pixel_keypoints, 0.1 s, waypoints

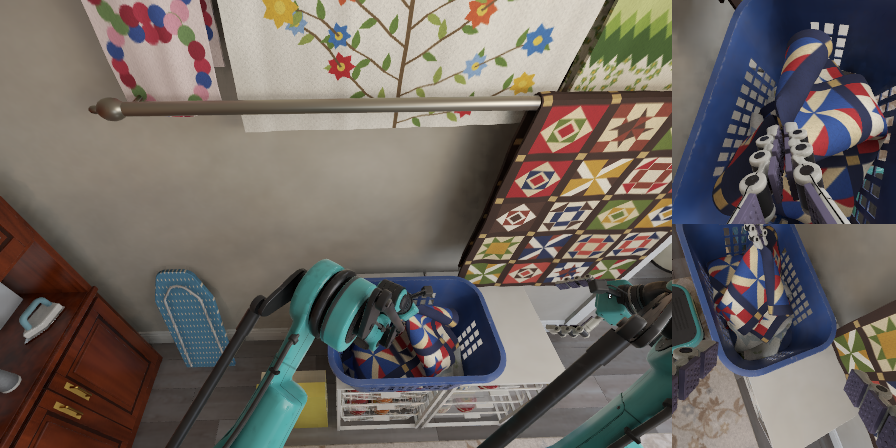R 539 205 789, -41 29 86, 51 -71 48, 116. L 239 268 1001, 41 36 84, 47 70 -53, 2. Head -2 46. Camera 1306, 0 -69 -72

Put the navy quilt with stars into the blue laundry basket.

R770616500710659497719587502 L563629539573640537570635532 E501501
